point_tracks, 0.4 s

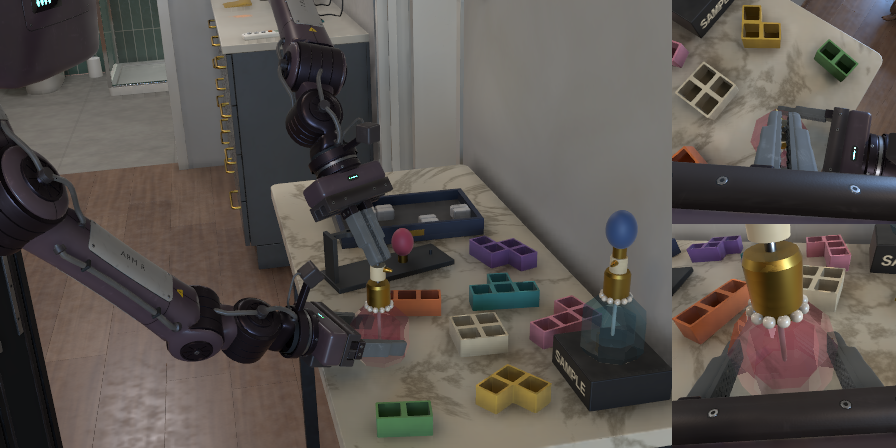R 63 156 1214, 84 9 53, 48 32 -82, 76. L 56 41 1164, 42 90 -13, -78 28 -56, 5. Base. Camera 657, -5 -92 -39
0: (306.7, 331.3, 1.150)
1: (362.3, 319.6, 1.253)
2: (397.8, 348.3, 1.175)
10: (339.6, 174.2, 1.179)
11: (369.7, 255.9, 1.157)
12: (383.4, 250.4, 1.171)
base: (0.000, 0.000, 0.000)

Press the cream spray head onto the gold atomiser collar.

0: (306.9, 331.1, 1.151)
1: (364.1, 321.3, 1.250)
2: (395.7, 346.8, 1.181)
10: (338.6, 184.5, 1.189)
11: (369.6, 265.4, 1.168)
12: (380.7, 260.9, 1.179)
